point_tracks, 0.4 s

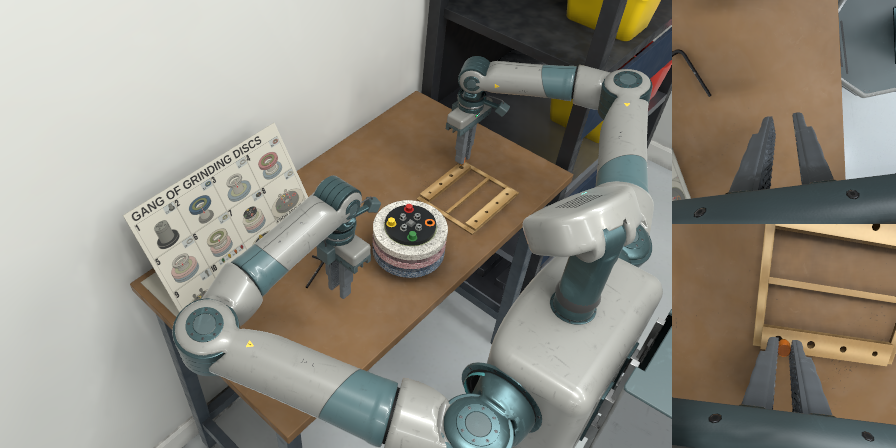R 340 -181 1816, 2 68 73, -70 53 -47, 14. L 8 132 1418, 2 68 73, 72 50 -49, 22. Base. Camera 1275, -2 -68 -73
0: (467.3, 119.8, 1.729)
1: (465.8, 152.2, 1.825)
2: (457.9, 158.4, 1.808)
10: (337.7, 248.6, 1.330)
11: (345.9, 291.6, 1.408)
12: (331.5, 280.7, 1.428)
base: (0.000, 0.000, 0.000)

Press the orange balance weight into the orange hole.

0: (458.9, 130.6, 1.638)
1: (455.7, 165.1, 1.731)
2: (451.3, 169.4, 1.721)
10: (337.6, 248.7, 1.330)
11: (345.9, 291.7, 1.407)
12: (331.5, 280.8, 1.428)
